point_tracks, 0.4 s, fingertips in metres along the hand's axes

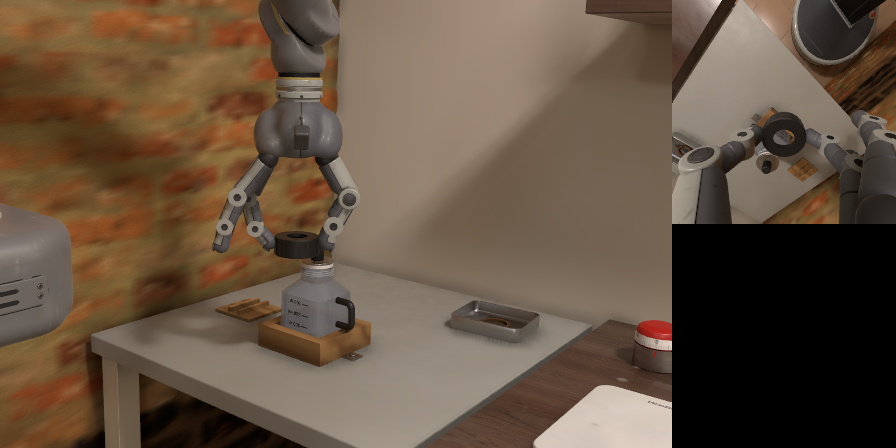R -51 14 994, -2 98 21, -100 -2 -4, 53, tips 0 -39 175, 30 96 175, 0 37 178, -30 98 175. Base. Camera 420, 3 -98 -21
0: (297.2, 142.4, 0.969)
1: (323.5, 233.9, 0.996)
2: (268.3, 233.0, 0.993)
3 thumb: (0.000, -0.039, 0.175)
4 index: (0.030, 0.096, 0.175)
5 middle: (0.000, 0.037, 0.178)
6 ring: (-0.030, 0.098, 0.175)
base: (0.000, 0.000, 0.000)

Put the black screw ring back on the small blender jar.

0: (315.9, 134.3, 1.055)
1: (332.1, 216.8, 1.093)
2: (295.7, 219.7, 1.068)
3 thumb: (0.000, -0.024, 0.172)
4 index: (0.030, 0.095, 0.175)
5 middle: (0.000, 0.012, 0.171)
6 ring: (-0.030, 0.097, 0.176)
